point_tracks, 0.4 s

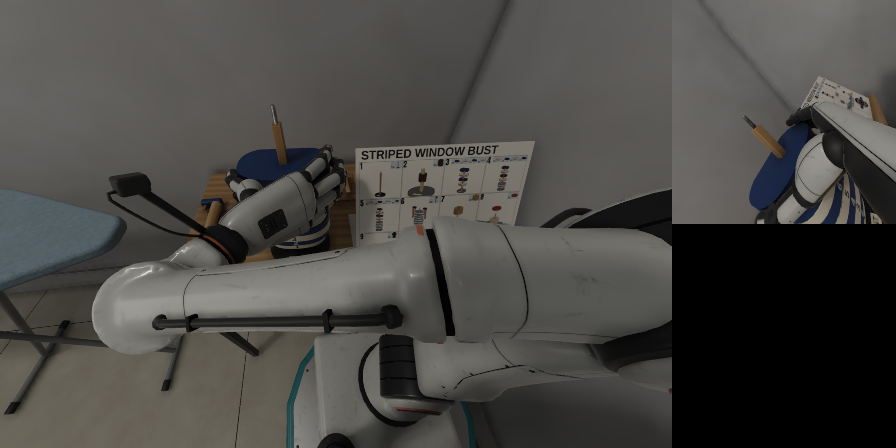R -106 -116 437, -17 -61 78, 98 -21 5, 136, tips 20 -27 167, 32 160 171, 5 168 168, -20 181 158, -49 164 133. Base. Camera 538, 0 -65 -76
0: (279.4, 194.6, 0.344)
1: (240.6, 171.1, 0.433)
2: (320.0, 155.6, 0.441)
3: (0.020, -0.027, 0.167)
4: (0.032, 0.160, 0.171)
5: (0.005, 0.168, 0.168)
6: (-0.020, 0.181, 0.158)
7: (-0.049, 0.164, 0.133)
base: (0.000, 0.000, 0.000)

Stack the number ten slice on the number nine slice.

0: (279.2, 194.8, 0.345)
1: (240.9, 172.3, 0.435)
2: (319.7, 156.3, 0.443)
3: (0.022, -0.021, 0.169)
4: (0.032, 0.161, 0.171)
5: (0.006, 0.162, 0.170)
6: (-0.020, 0.181, 0.157)
7: (-0.050, 0.166, 0.132)
